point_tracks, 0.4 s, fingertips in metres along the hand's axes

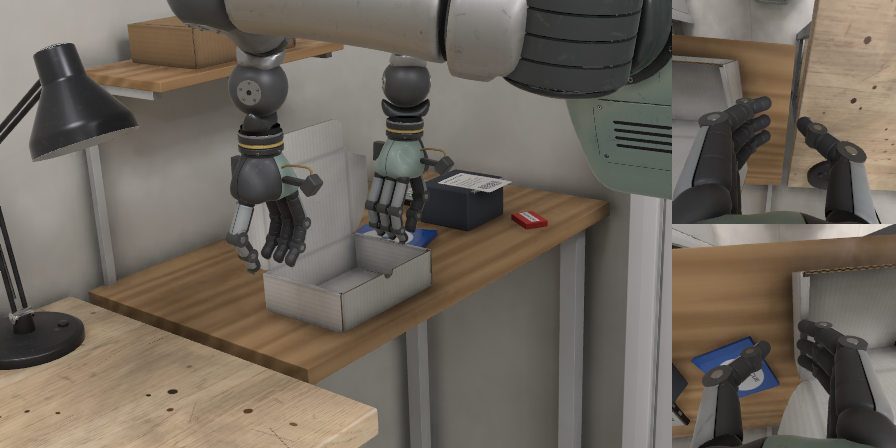R 106 3 1655, -1 96 30, -65 22 -73, 30, tips 0 -25 145, 23 25 148, 0 23 148, -23 23 146. L -95 43 1385, 2 94 35, -66 27 -70, 30, tips 0 24 145, 23 -23 146, 0 -24 147, -23 -23 147. Base. Camera 616, -6 -95 -32
0: (402.9, 152.4, 1.619)
1: (409.8, 221.2, 1.673)
2: (391.1, 228.0, 1.637)
3 thumb: (0.000, -0.025, 0.145)
4 index: (0.023, 0.025, 0.148)
5 middle: (0.000, 0.023, 0.148)
6 ring: (-0.023, 0.023, 0.146)
10: (261.3, 170.2, 1.343)
11: (251.9, 260.2, 1.367)
12: (278.2, 249.4, 1.402)
13 thumb: (0.000, 0.024, 0.145)
14 index: (0.023, -0.023, 0.146)
15 middle: (0.000, -0.024, 0.147)
16 ring: (-0.023, -0.023, 0.147)
base: (0.000, 0.000, 0.000)

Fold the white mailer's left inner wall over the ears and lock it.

0: (403.0, 144.9, 1.608)
1: (409.7, 213.7, 1.664)
2: (391.3, 220.8, 1.629)
4 index: (0.023, 0.026, 0.148)
5 middle: (0.000, 0.023, 0.147)
6 ring: (-0.023, 0.023, 0.147)
10: (261.6, 169.7, 1.343)
11: (252.3, 259.8, 1.367)
12: (278.5, 248.9, 1.402)
